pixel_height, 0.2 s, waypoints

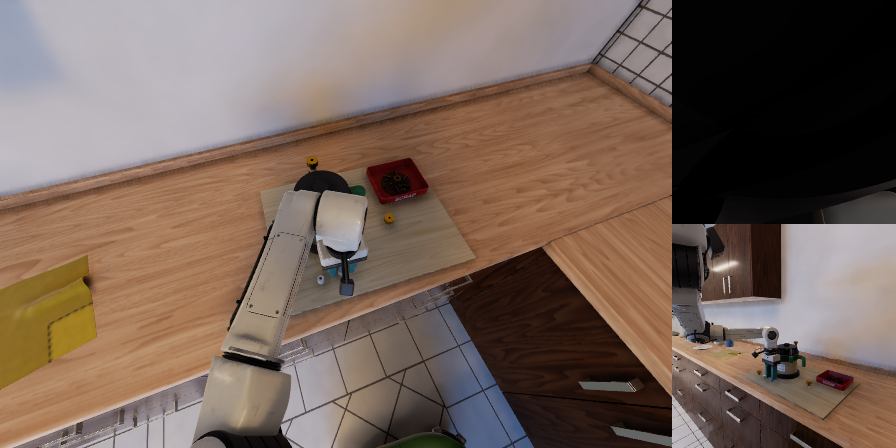R 13 562 218, 0 100 0, 97 0 25, 35. Base. Head -14 59. Camera 600, 0 86 52, 100 0 0

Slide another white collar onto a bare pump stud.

R340269028500500500499 B500500500 E500500
